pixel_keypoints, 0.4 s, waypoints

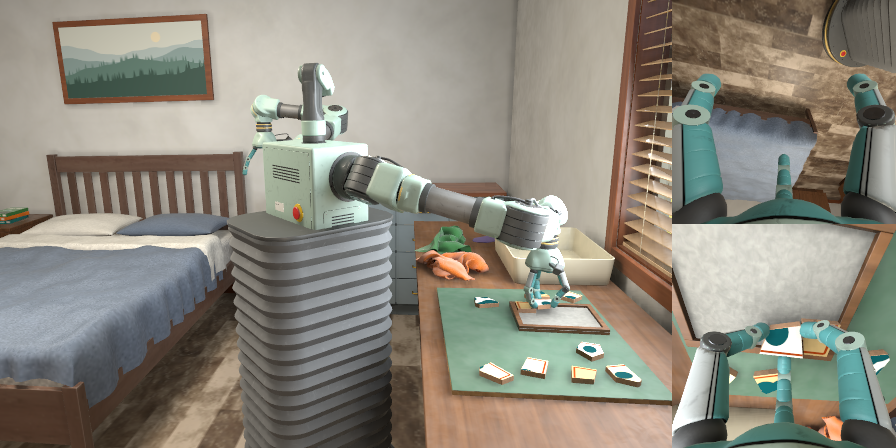R 550 204 1379, 3 98 22, -85 -9 52, 41, tips 0 -27 147, 25 14 147, -25 15 146. L -266 -203 1983, 3 97 23, 56 18 -81, 142, tips 0 82 147, 71 -41 147, -71 -41 147. Base. Camera 584, -3 -97 -23

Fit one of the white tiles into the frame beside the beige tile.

R705548501713614503694609498t500507498i492494497m505495498 L428373500440423500421417500 B500500500
